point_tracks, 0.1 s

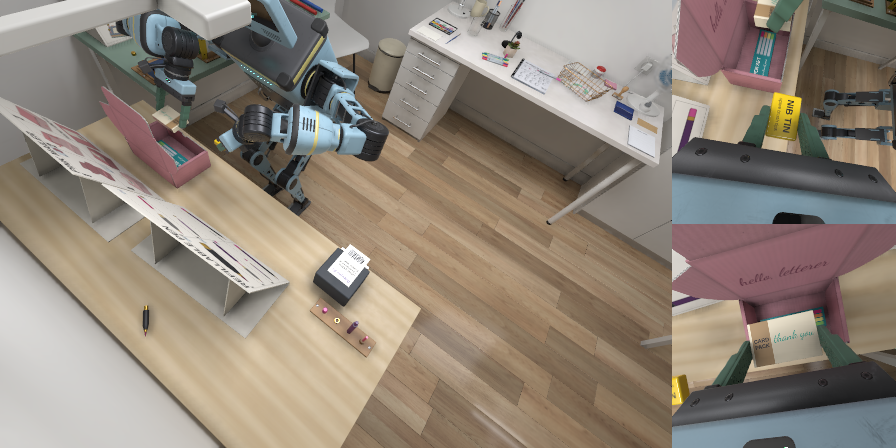R -502 -330 938, -41 74 53, -80 -57 18, 88. L -324 -241 919, -63 3 77, 60 -62 51, 39. Base. Camera 878, 17 -52 -84
0: (175.4, 75.2, 0.874)
1: (182.8, 123.6, 0.928)
2: (157.9, 105.6, 0.948)
10: (242.5, 131.8, 0.826)
11: (233.9, 137.3, 0.934)
12: (218.6, 146.9, 0.904)
base: (0.000, 0.000, 0.000)

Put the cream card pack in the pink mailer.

0: (171.5, 87.0, 0.898)
1: (177.6, 132.7, 0.953)
2: (155.9, 116.4, 0.972)
10: (242.5, 131.8, 0.826)
11: (232.7, 138.1, 0.931)
12: (219.8, 146.1, 0.906)
